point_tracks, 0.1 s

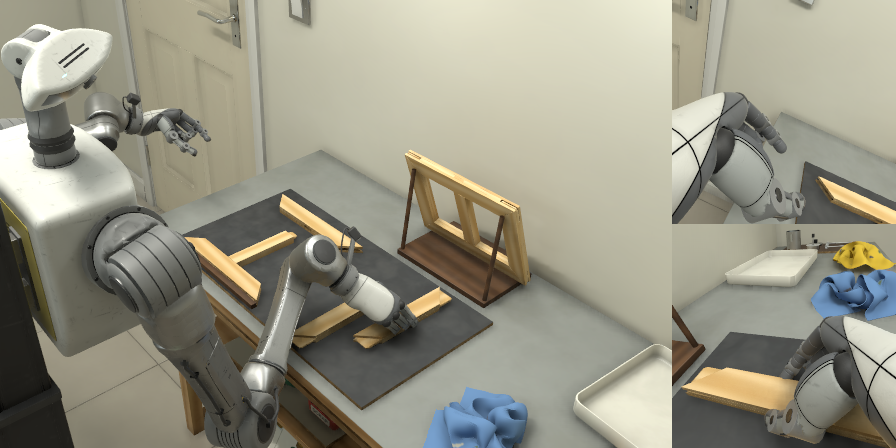R 138 186 1617, 49 42 77, 63 44 -64, 20, tips 14 24 134, 16 74 135, 7 47 76, -11 43 68. L -327 -192 1903, 78 62 11, -32 53 -78, 32, tips 13 -18 134, 16 -84 135, 7 -47 80, -11 -43 71. Base. Camera 1089, 0 -83 -56
0: (376.6, 293.8, 1.525)
1: (396.3, 309.6, 1.630)
2: (410.0, 319.8, 1.604)
3: (0.014, 0.024, 0.134)
4: (0.016, 0.074, 0.135)
5: (0.007, 0.047, 0.076)
6: (-0.011, 0.043, 0.068)
10: (157.5, 110.4, 1.890)
11: (193.0, 147.2, 1.883)
12: (202.8, 137.4, 1.923)
13: (0.013, -0.018, 0.134)
14: (0.016, -0.084, 0.135)
15: (0.007, -0.047, 0.080)
16: (-0.011, -0.043, 0.071)
base: (0.000, 0.000, 0.000)

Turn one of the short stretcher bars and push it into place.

0: (376.7, 293.3, 1.524)
1: (398.8, 311.0, 1.624)
2: (407.5, 317.5, 1.608)
3: (0.016, 0.050, 0.127)
4: (0.020, 0.049, 0.127)
5: (0.007, 0.047, 0.074)
6: (-0.011, 0.043, 0.065)
10: (157.5, 110.4, 1.890)
11: (193.0, 147.3, 1.883)
12: (202.8, 137.4, 1.923)
16: (-0.011, -0.044, 0.071)
